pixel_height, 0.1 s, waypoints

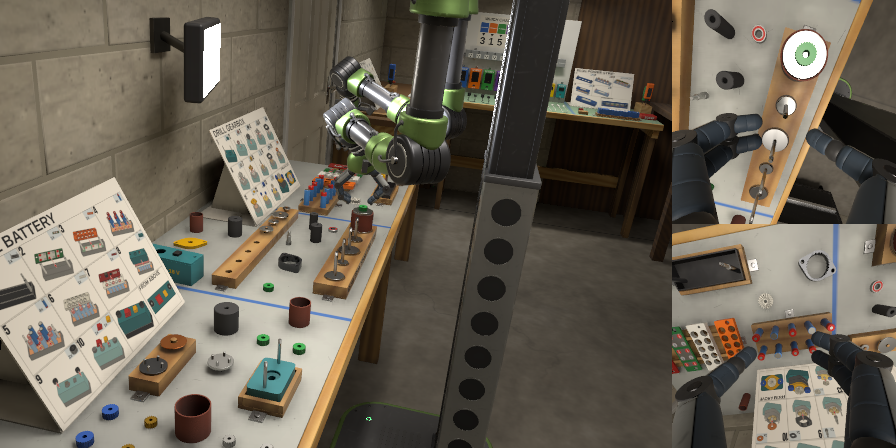R 66 439 1849, 0 100 0, -29 0 -96, 60, tips 0 -39 145, 12 38 147, -12 38 147. L 101 511 1483, -4 99 10, 100 4 -3, 43, tips 0 31 131, 12 -29 132, -12 -29 132. Base. Camera 648, 3 36 93, 100 -8 0

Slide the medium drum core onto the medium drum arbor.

R345142209500501499499t500501500i500500500m500500500 L358202137499500499579t500541516i500456515m500456515 B500500500
